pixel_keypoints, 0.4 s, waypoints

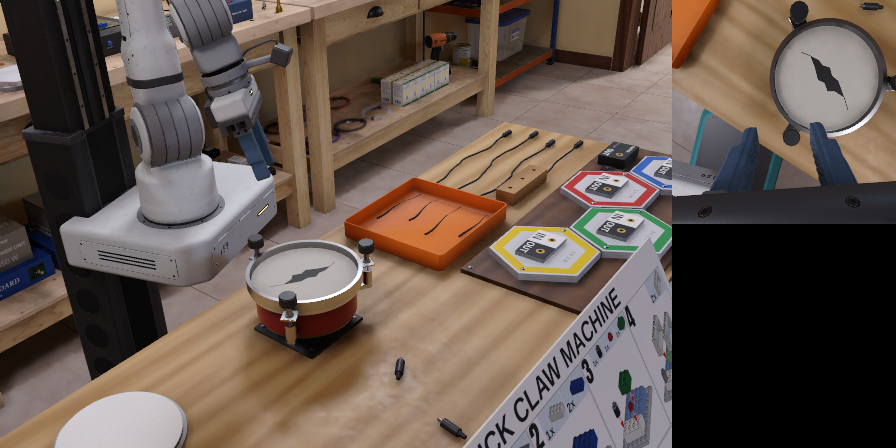R -107 -88 1070, 33 84 42, -3 46 -89, 42. Base. Camera 673, -5 -88 -48

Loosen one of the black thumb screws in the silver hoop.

R401314509429422500409443510
